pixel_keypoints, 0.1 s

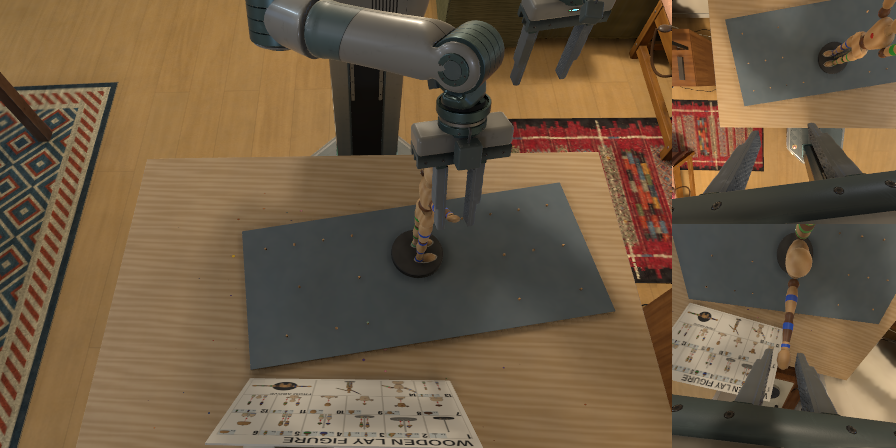R 184 -10 782, 9 75 66, 99 -14 1, 35. L 365 -272 904, 6 48 87, -99 14 -1, 72. Base. Camera 1089, -6 -48 -88

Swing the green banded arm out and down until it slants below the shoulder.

R622379487 L736189499683279499741267500 B500500500
